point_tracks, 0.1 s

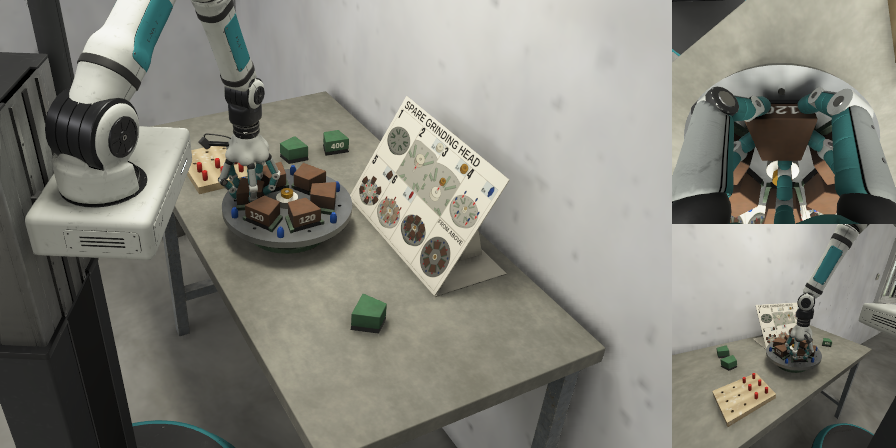R -205 -84 1777, -2 81 59, 84 -30 45, 55, tips 0 -37 145, 36 -11 146, 19 26 145, -22 31 146, -36 -11 146. Base. Camera 1082, 2 -81 -58
0: (246.1, 143.4, 1.706)
1: (234.0, 192.1, 1.760)
2: (262.6, 183.3, 1.793)
3: (0.000, -0.037, 0.145)
4: (0.036, -0.011, 0.146)
5: (0.019, 0.026, 0.145)
6: (-0.022, 0.031, 0.146)
7: (-0.036, -0.011, 0.146)
base: (0.000, 0.000, 0.000)

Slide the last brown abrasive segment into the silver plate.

0: (246.6, 143.5, 1.705)
1: (237.5, 191.5, 1.761)
2: (260.3, 184.4, 1.789)
3: (-0.001, -0.032, 0.144)
4: (0.030, -0.007, 0.144)
5: (0.015, 0.022, 0.143)
6: (-0.017, 0.020, 0.142)
7: (-0.026, -0.007, 0.142)
